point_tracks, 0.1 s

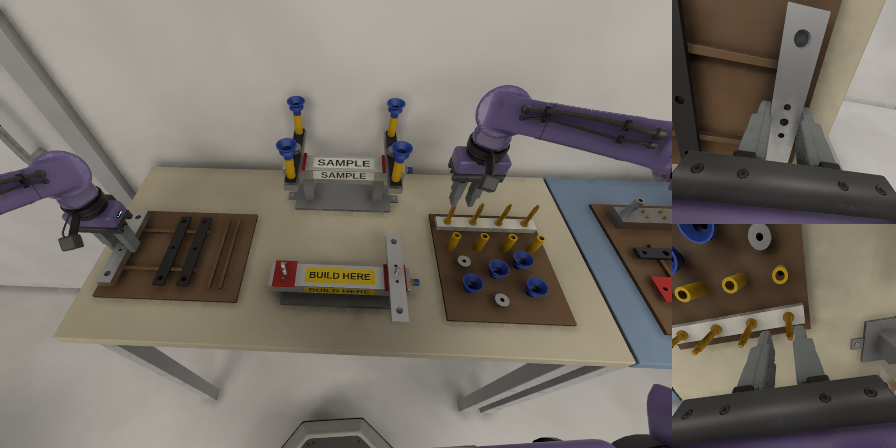R 271 -55 676, 0 60 80, -100 -3 2, 24. L -471 44 701, 0 61 79, -100 -4 2, 30. Base. Camera 1463, 0 -61 -79
0: (482.0, 154.1, 0.580)
1: (471.5, 197.9, 0.675)
2: (450.8, 197.3, 0.676)
10: (90.3, 208.1, 0.606)
11: (112.4, 242.5, 0.702)
12: (134.4, 243.4, 0.701)
base: (0.000, 0.000, 0.000)

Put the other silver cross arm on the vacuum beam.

10: (87.6, 204.1, 0.595)
11: (117.0, 239.8, 0.691)
12: (126.0, 240.2, 0.690)
